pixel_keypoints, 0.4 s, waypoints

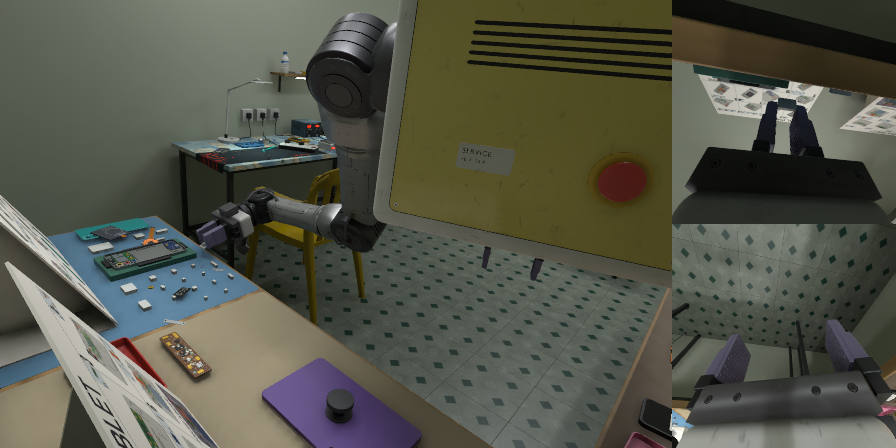R 397 98 945, -9 93 37, 91 22 -34, 94. L -307 32 976, -68 46 -57, 72 31 -62, 19. Base. Camera 1310, 9 -93 -37

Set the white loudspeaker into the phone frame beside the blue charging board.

R684489500 L411486501374524504367517499 B500500500
